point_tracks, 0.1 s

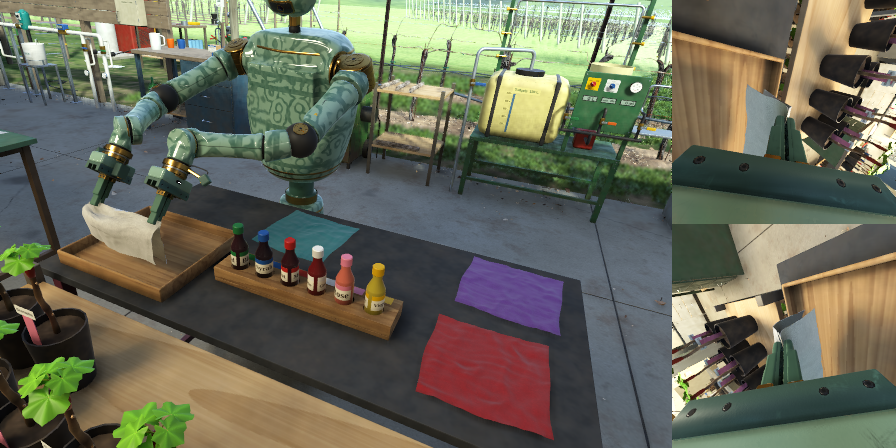R -629 -58 1088, -31 94 -16, 28 25 93, 2. L -446 -10 1017, -32 93 -17, -29 -26 -92, 2. Base. Camera 666, 5 -88 -48
0: (114.3, 159.2, 1.107)
1: (92.8, 199.5, 1.078)
2: (99.6, 202.0, 1.098)
10: (172.3, 174.4, 1.037)
11: (150.5, 217.7, 1.007)
12: (156.7, 220.1, 1.027)
base: (0.000, 0.000, 0.000)

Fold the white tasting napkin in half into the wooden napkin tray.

0: (109.6, 166.2, 1.096)
1: (85.7, 206.0, 1.062)
2: (91.9, 208.7, 1.080)
10: (167.7, 182.7, 1.028)
11: (143.6, 225.6, 0.992)
12: (149.3, 228.2, 1.011)
